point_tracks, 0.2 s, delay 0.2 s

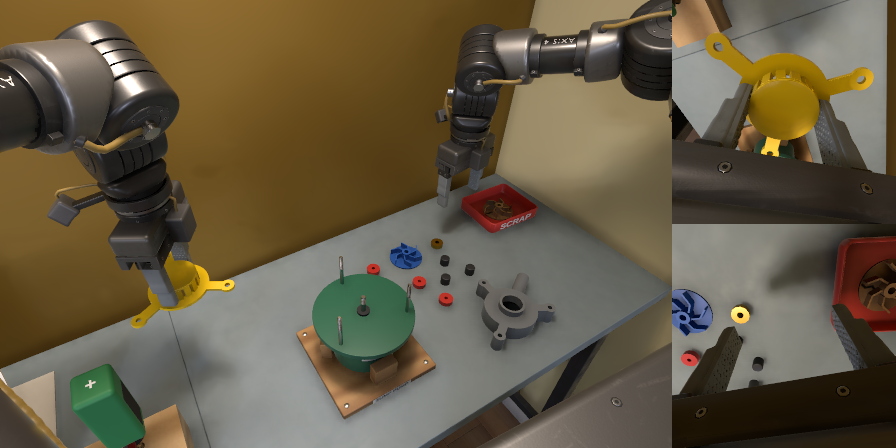R 250 -66 876, 4 76 65, 80 -41 43, 82. L -212 72 568, 4 76 65, 3 -65 76, 55. Camera 1432, -4 -76 -65
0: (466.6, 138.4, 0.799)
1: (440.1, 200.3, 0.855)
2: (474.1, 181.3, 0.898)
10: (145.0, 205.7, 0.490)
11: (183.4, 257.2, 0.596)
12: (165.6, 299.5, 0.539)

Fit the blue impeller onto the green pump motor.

0: (418.9, 157.1, 0.767)
1: (396.5, 221.6, 0.820)
2: (429.8, 198.3, 0.871)
10: (145.0, 205.6, 0.490)
11: (182.2, 259.5, 0.593)
12: (166.8, 296.4, 0.543)
